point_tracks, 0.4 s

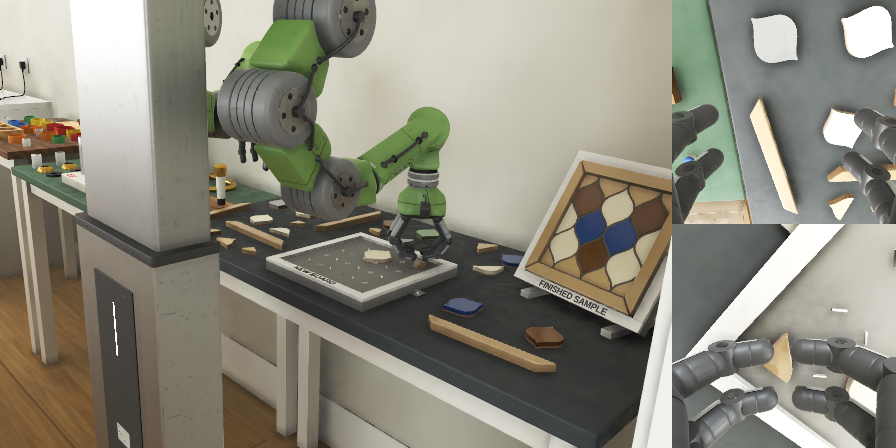R 162 68 1275, -3 96 29, -100 -3 1, 10, tips 18 -13 131, 18 12 130, -18 13 131, -18 -13 131. L -196 -164 1664, -3 96 28, 62 24 -75, 96, tips 18 57 147, 18 -54 147, -18 -54 147, -18 54 147. Base. Camera 463, 3 -96 -29
0: (420.7, 198.9, 1.240)
1: (424.3, 257.6, 1.275)
2: (409.4, 257.2, 1.275)
3: (0.018, -0.013, 0.131)
4: (0.018, 0.012, 0.130)
5: (-0.018, 0.013, 0.131)
6: (-0.018, -0.013, 0.131)
10: (259.2, 113.1, 1.630)
11: (271.5, 163.6, 1.621)
12: (247.9, 156.1, 1.708)
13: (0.018, 0.057, 0.147)
14: (0.018, -0.054, 0.147)
15: (-0.018, -0.054, 0.147)
16: (-0.018, 0.054, 0.147)
base: (0.000, 0.000, 0.000)

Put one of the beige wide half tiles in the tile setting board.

0: (433.6, 183.3, 1.258)
1: (441.2, 242.6, 1.288)
2: (417.8, 240.3, 1.298)
3: (0.018, -0.021, 0.131)
4: (0.018, 0.022, 0.130)
5: (-0.018, 0.021, 0.131)
6: (-0.018, -0.022, 0.131)
10: (265.5, 118.9, 1.629)
11: (270.4, 169.0, 1.624)
12: (261.2, 162.0, 1.704)
13: (0.018, 0.046, 0.147)
14: (0.018, -0.036, 0.137)
15: (-0.018, -0.036, 0.137)
16: (-0.018, 0.036, 0.137)
